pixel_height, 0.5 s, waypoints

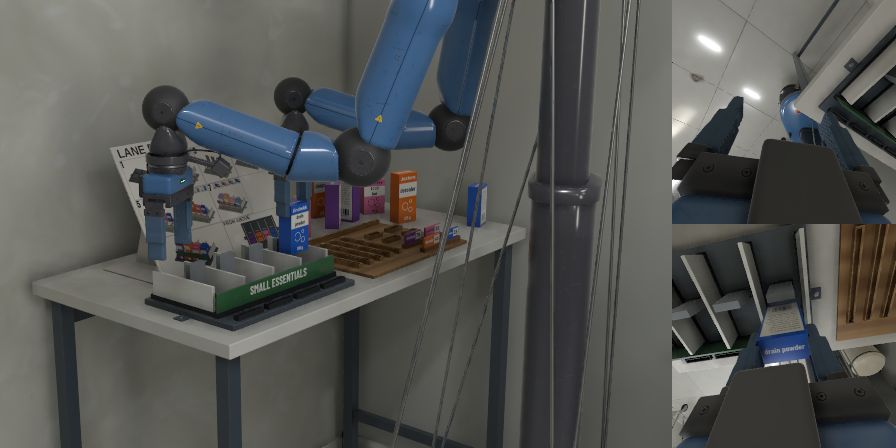R -83 495 2045, 0 100 0, 62 0 78, 52. L -270 465 1663, 0 100 0, 26 0 97, 94. Base. Camera 640, 0 25 97, 100 0 0

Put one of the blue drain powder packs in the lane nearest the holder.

R292231095500501500491 L170243175 B500500500
